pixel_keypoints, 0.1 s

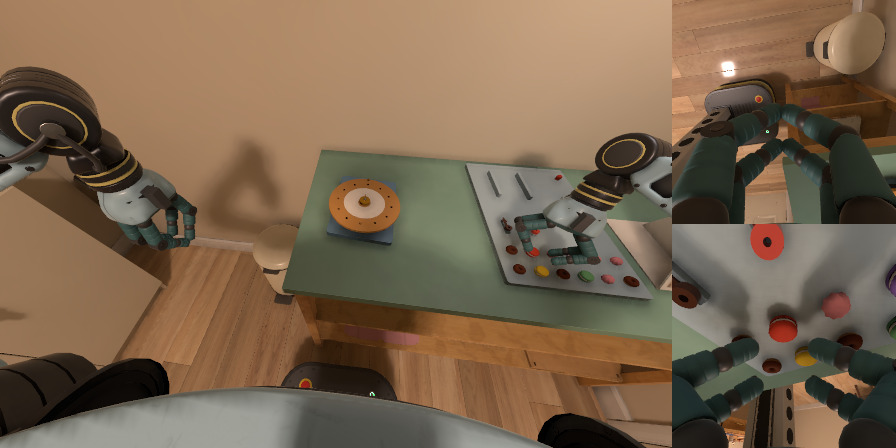R 431 69 484, -24 80 55, 80 48 -36, 35, tips 19 -26 110, 19 25 110, -19 25 110, -19 -25 110. L -285 20 404, 1 60 80, 28 -77 58, 0, tips 18 5 130, 19 -8 130, -19 -8 130, -19 5 130. Base. Camera 460, 0 -60 -80

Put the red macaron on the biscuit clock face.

R740478508679536510710559505t500500500i500499500m500500500r500500500 L292442500t500498499i500503498m500504499r500496499 B500500500
